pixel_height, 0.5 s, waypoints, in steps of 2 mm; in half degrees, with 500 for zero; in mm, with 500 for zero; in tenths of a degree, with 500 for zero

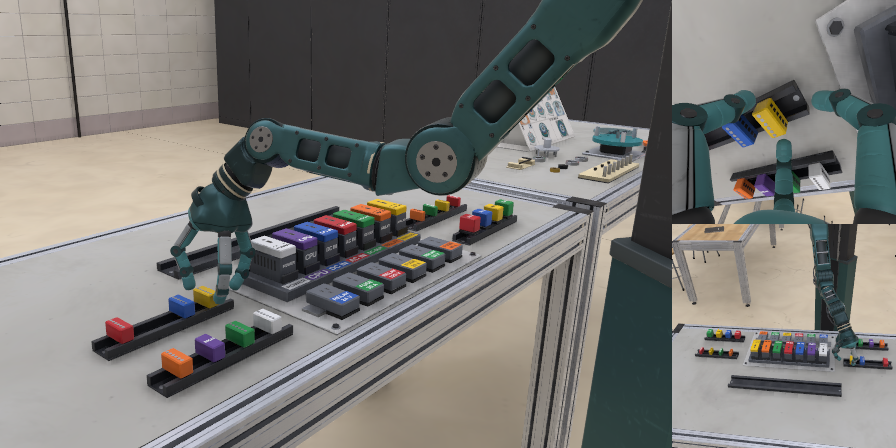R -182 404 920, -10 99 -10, 98 8 -18, 64, tips 0 -41 153, 35 20 152, -35 20 153. Base. Camera 1245, 1 31 95, 100 -2 0

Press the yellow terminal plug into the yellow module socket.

R215271431500500499501t500500500i500500500m499500500 B500500500
